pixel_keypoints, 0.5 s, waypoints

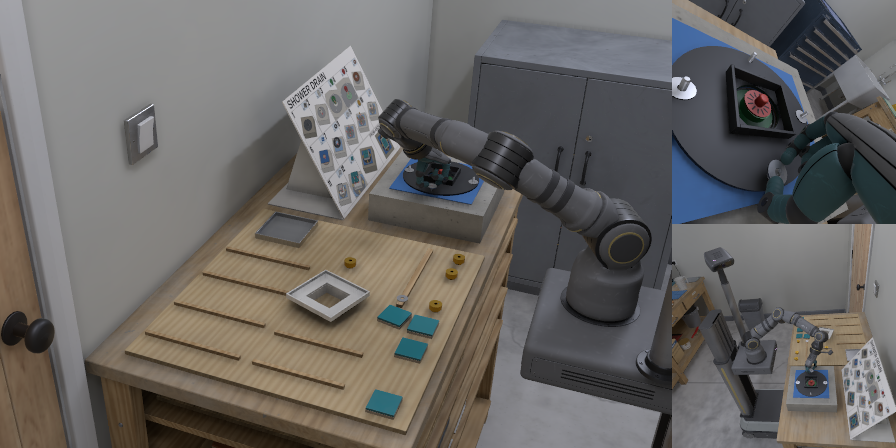R 216 -82 1861, -2 86 50, 92 -19 35, 9, tips 15 24 90, 15 53 92, 5 38 54. Base. Camera 947, 2 -86 -50

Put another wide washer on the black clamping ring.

R599377503590451504599448502t500503499i500496498m500500500 B500500500
